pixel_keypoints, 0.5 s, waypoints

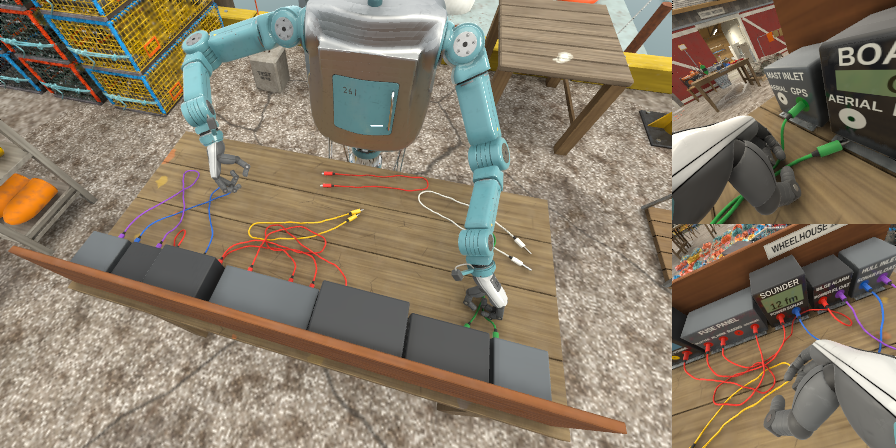R -269 -124 888, 81 46 36, -55 82 17, 15, tips 18 26 107, 17 68 108, 7 43 74. L 391 245 831, -17 72 67, -81 -49 32, 5, tips 18 -32 105, 18 -61 107, 6 -43 74. Base. Camera 1672, -3 -51 -86

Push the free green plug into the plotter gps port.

R370404500413427499405445501t500500500i499501500m500500499 L660595508631627509643637506t500500501i499498502m500500501 B500500500
